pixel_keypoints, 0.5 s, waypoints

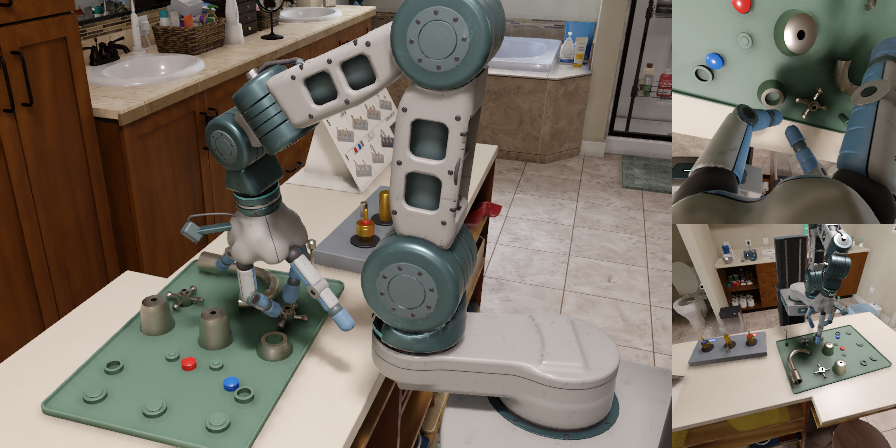R -78 107 950, 13 83 55, 64 -49 59, 12, tips 0 -16 158, 124 0 139, 0 15 158, -124 0 138. Base. Camera 589, -1 -90 -43

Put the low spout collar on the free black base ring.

R432558526440664525452647523i500500499m500500500r501500501 B500500500
